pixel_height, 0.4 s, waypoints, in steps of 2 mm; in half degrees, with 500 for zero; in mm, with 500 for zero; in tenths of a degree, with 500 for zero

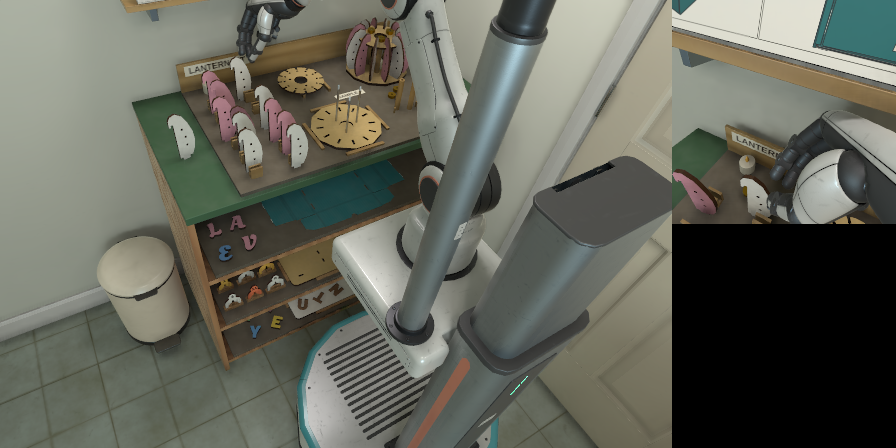R -197 686 1215, -35 90 -26, -57 2 82, 14, tips 21 49 177, 33 84 178, 9 84 178, -14 57 94, -31 55 84. Base. Camera 1699, 5 75 65, 100 -7 0

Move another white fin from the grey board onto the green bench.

R237057504501500500501t500500499i500500500m500500500r500500500l500500500 B500500500
